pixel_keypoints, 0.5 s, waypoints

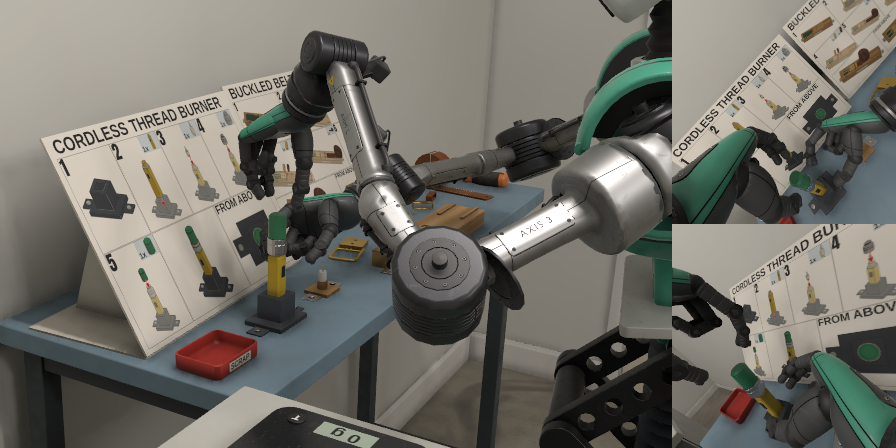R -63 40 1314, -30 67 -68, -94 -12 31, 46, tips 15 16 124, 23 77 125, 6 77 125, -10 40 66, -21 39 60. L -74 -41 1250, -4 95 31, 72 24 -65, 46, tips 15 -16 124, 24 -77 125, 6 -78 125, -10 -40 66, -21 -39 60. Camera 530, 3 -95 -31

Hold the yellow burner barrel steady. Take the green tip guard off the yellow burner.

R476475492467564493429557491t500505500i500497500m500495500r500500500l500500500 L444350507456490509427475504t500495500i500505500m500505500r500500500l500500500
